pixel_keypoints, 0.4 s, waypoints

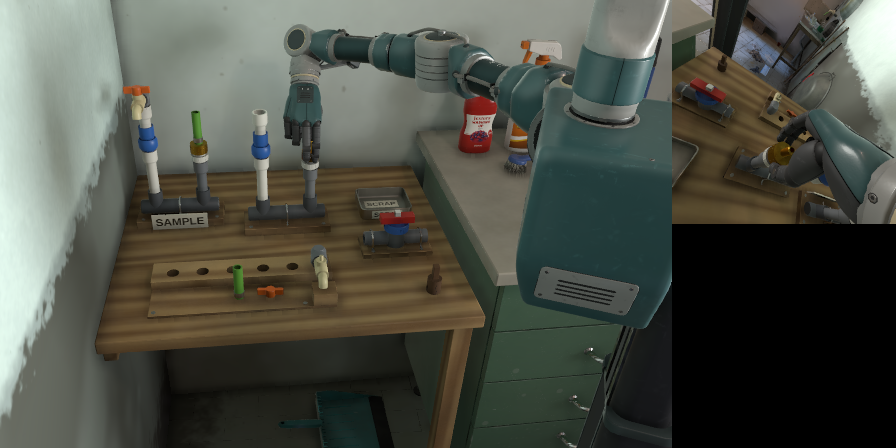R -53 -154 1361, -3 84 53, 2 53 -84, 34, tips 16 21 125, 23 69 126, 6 70 125, -10 41 66, -21 39 59. Base. Camera 793, 3 -84 -54

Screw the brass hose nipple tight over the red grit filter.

R475310499474384494475396506t500513497i499493498m500495498r500500498l501500498 B500500500
